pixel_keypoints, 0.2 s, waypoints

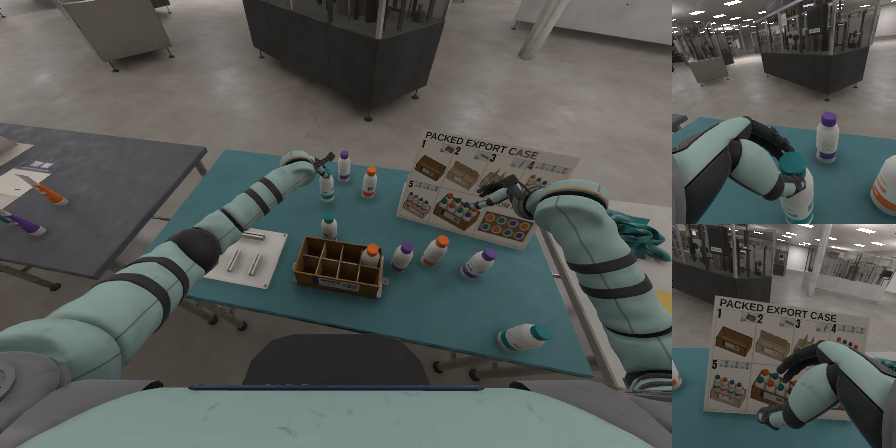R 351 -62 552, -43 18 89, 66 -60 44, 45, tips 13 11 105, 20 68 105, 6 68 105. L -37 -170 739, 53 23 81, 47 71 -52, 26, tips 12 -19 105, 20 -58 106, 5 -58 105. Base. Head 0 53. Camera 650, 0 -59 -81

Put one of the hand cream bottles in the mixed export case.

R700436499636471502644452496t500500500i500499500m500499500 L461388426490423436486414429t502486497i499509498m500506498 B500499500
